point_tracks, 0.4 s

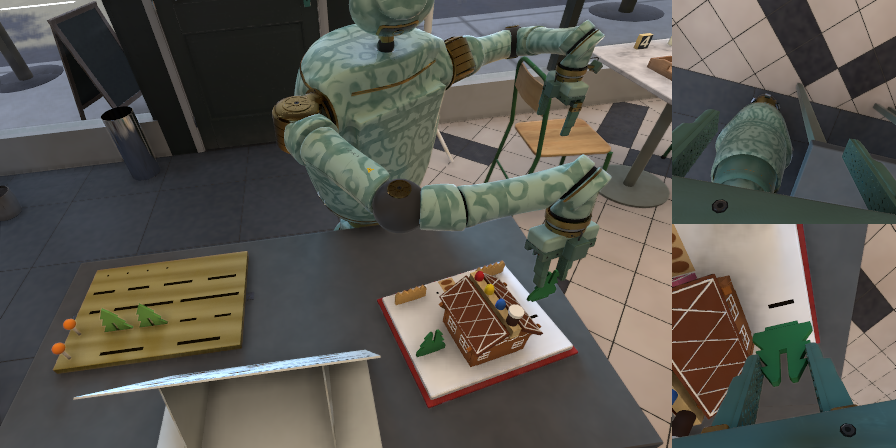R 417 102 746, 11 81 57, 95 -25 17, 39. L 602 -287 1064, 7 72 69, 14 68 -72, 110. Base. Camera 763, -7 -72 -69
0: (563.5, 225.7, 0.677)
1: (536.2, 279.7, 0.741)
2: (562.0, 271.4, 0.751)
10: (567.2, 76.9, 0.981)
11: (565.5, 131.3, 1.017)
12: (539.7, 108.7, 1.111)
base: (0.000, 0.000, 0.000)

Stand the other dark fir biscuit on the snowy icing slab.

0: (552.7, 247.6, 0.717)
1: (528.4, 297.2, 0.780)
2: (552.1, 289.3, 0.790)
10: (567.1, 76.9, 0.981)
11: (565.4, 131.2, 1.017)
12: (539.6, 108.7, 1.111)
base: (0.000, 0.000, 0.001)
